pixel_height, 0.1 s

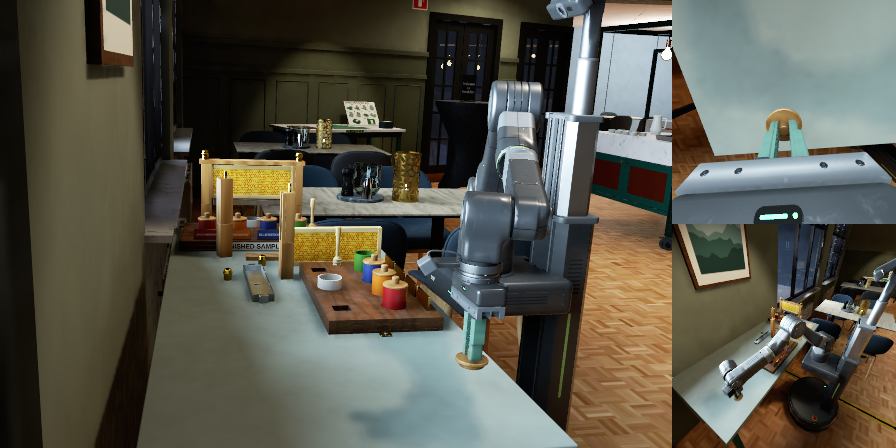R 240 426 1019, 0 100 0, -19 0 98, 14. Base. Camera 503, 1 22 98, 100 -4 0

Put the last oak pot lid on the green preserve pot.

R459325096501500500493 B500500500
